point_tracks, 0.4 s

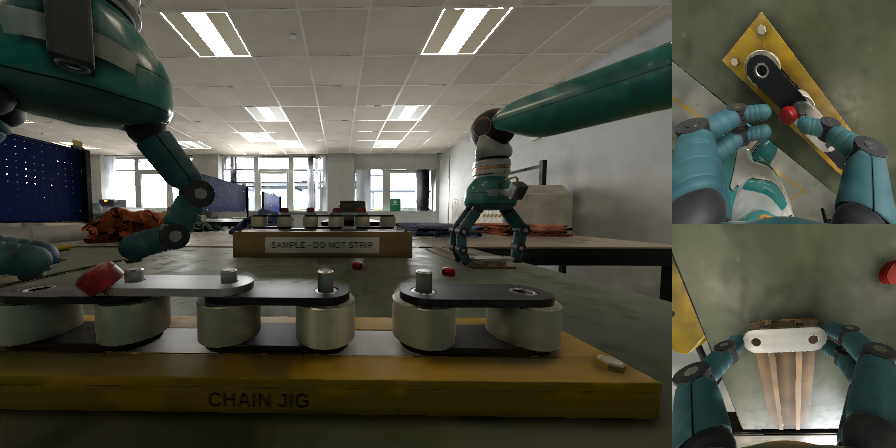R 291 59 453, 1 100 5, -100 1 0, 85, tips 0 -53 146, 12 50 147, -12 49 146. L -147 26 141, 0 100 6, 71 -4 70, 25, tips 0 22 129, 12 -20 131, -12 -20 130. Base. Camera 102, 0 -100 -5
0: (489.5, 190.7, 0.446)
1: (515.1, 253.9, 0.453)
2: (460.1, 254.2, 0.452)
3: (0.000, -0.053, 0.146)
4: (0.012, 0.050, 0.147)
5: (-0.012, 0.049, 0.146)
10: (75.2, 56.5, 0.134)
11: (137.6, 260.6, 0.157)
12: (26.9, 273.7, 0.125)
13: (0.000, 0.022, 0.129)
14: (0.012, -0.020, 0.131)
15: (-0.012, -0.020, 0.130)
base: (0.000, 0.000, 0.000)

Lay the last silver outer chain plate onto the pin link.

0: (488.7, 184.0, 0.441)
1: (510.6, 248.1, 0.447)
2: (463.1, 248.4, 0.447)
3: (0.000, -0.044, 0.146)
4: (0.012, 0.042, 0.147)
5: (-0.012, 0.040, 0.146)
10: (74.1, 75.2, 0.134)
11: (136.6, 277.0, 0.157)
12: (24.3, 294.2, 0.125)
15: (-0.012, -0.021, 0.130)
